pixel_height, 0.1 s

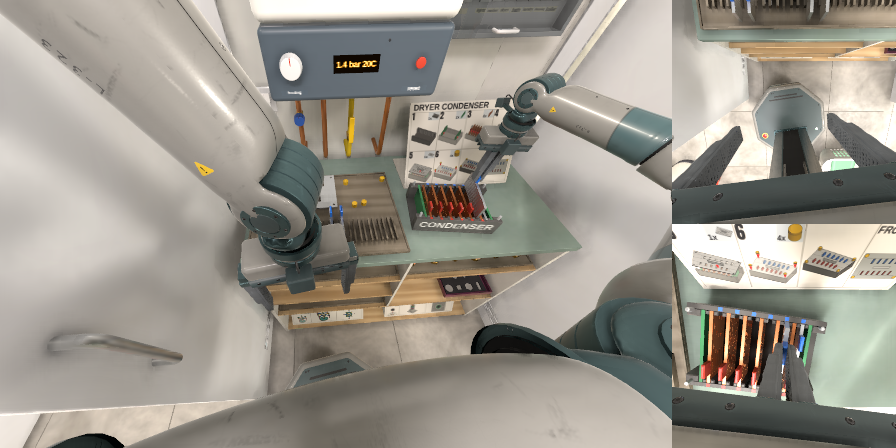R 457 487 559, 1 100 8, 100 0 -6, 6. L -51 401 146, 0 100 0, 97 0 22, 128. Camera 634, 0 80 60, 100 0 0

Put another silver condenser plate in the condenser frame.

R475179132495500500494 L307293233500500500500
